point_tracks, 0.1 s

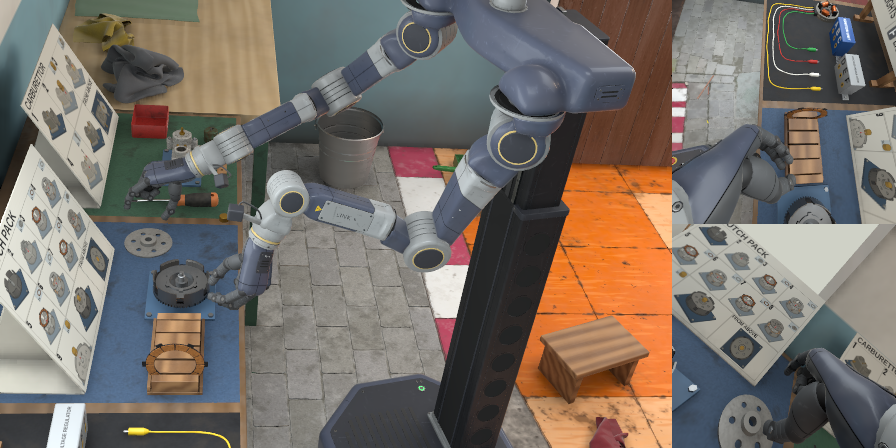R -409 -31 1919, -47 77 44, -84 -25 -47, 47, tips 15 4 124, 15 89 124, 6 44 74, -10 40 66, -21 39 60. L -223 119 1648, -75 32 59, -22 -95 23, 13, tips 15 -33 124, 23 -60 125, 6 -61 126, -10 -40 66, -21 -39 59. Base. Camera 1233, 10 -80 -59
0: (167.7, 164.5, 1.867)
1: (160.6, 212.7, 1.935)
2: (131.2, 204.5, 1.903)
3: (0.015, 0.004, 0.124)
4: (0.015, 0.089, 0.124)
5: (0.006, 0.044, 0.074)
6: (-0.010, 0.040, 0.066)
7: (-0.021, 0.039, 0.060)
10: (259.7, 268.6, 1.578)
11: (213.1, 278.7, 1.652)
12: (216.4, 295.5, 1.645)
13: (0.015, -0.033, 0.124)
14: (0.023, -0.060, 0.125)
15: (0.006, -0.061, 0.126)
16: (-0.010, -0.040, 0.066)
17: (-0.021, -0.039, 0.059)
base: (0.000, 0.000, 0.000)

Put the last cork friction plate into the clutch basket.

0: (167.7, 164.5, 1.867)
1: (160.6, 212.7, 1.935)
2: (131.1, 204.5, 1.903)
3: (0.016, 0.004, 0.124)
10: (255.3, 271.1, 1.553)
11: (211.0, 287.2, 1.628)
12: (213.7, 304.0, 1.616)
14: (0.023, -0.061, 0.125)
15: (0.006, -0.061, 0.125)
